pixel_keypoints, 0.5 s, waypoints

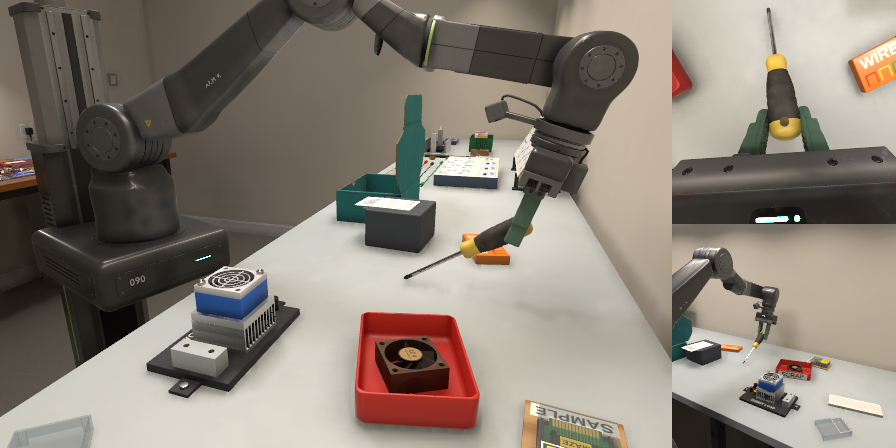R 251 11 606, -24 88 40, 46 -26 85, 33. Camera 1089, -1 -96 -29

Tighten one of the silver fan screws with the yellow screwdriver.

R709360497660485507665473500
